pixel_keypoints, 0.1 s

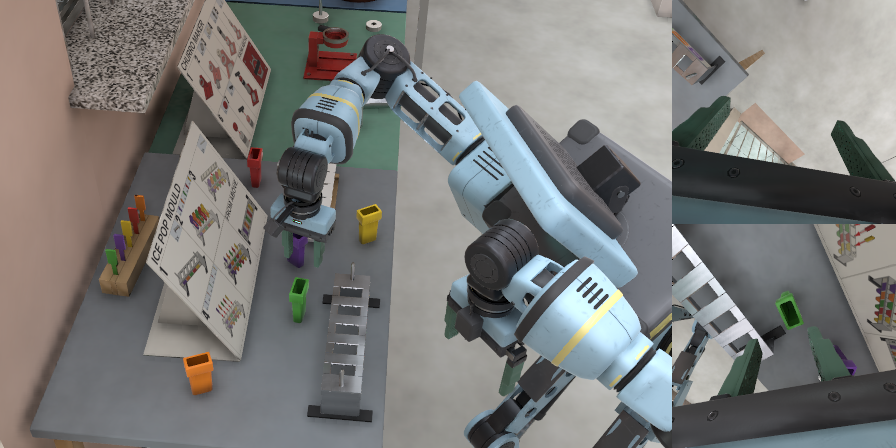R -62 59 1603, -2 73 68, -92 -28 28, 51. L 204 191 1202, -2 73 68, 55 58 -61, 110. Base. Camera 1316, 2 -73 -68

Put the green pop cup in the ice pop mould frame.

R463492514480566515446554511 B500500500
